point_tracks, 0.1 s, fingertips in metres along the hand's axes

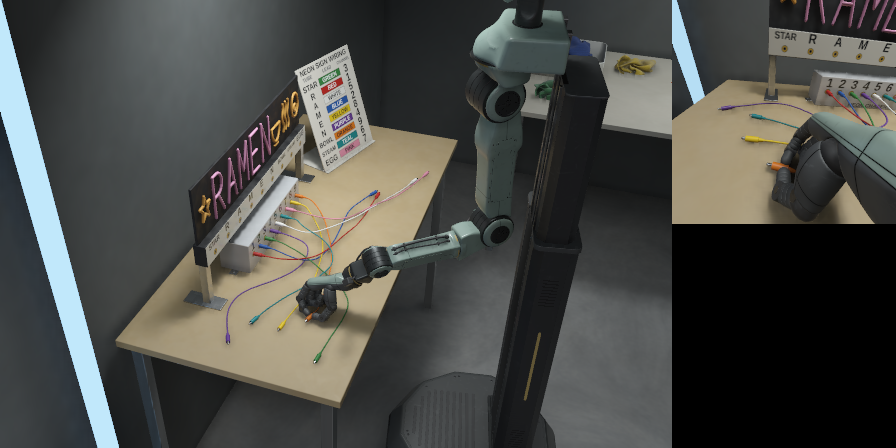R -72 264 2111, -33 92 22, -78 -40 49, 0, tips 22 43 129, 25 67 131, 8 54 76, -14 52 67. Base. Camera 2305, 0 -81 -59
0: (323.4, 278.5, 2.085)
1: (312.0, 318.6, 2.106)
2: (306.6, 315.4, 2.116)
3 thumb: (0.022, 0.043, 0.129)
4 index: (0.025, 0.067, 0.131)
5 middle: (0.008, 0.054, 0.076)
6 ring: (-0.014, 0.052, 0.067)
base: (0.000, 0.000, 0.000)

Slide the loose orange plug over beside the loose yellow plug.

0: (323.0, 280.0, 2.083)
1: (311.6, 320.1, 2.104)
2: (306.2, 316.8, 2.114)
3 thumb: (0.022, 0.047, 0.127)
4 index: (0.025, 0.062, 0.129)
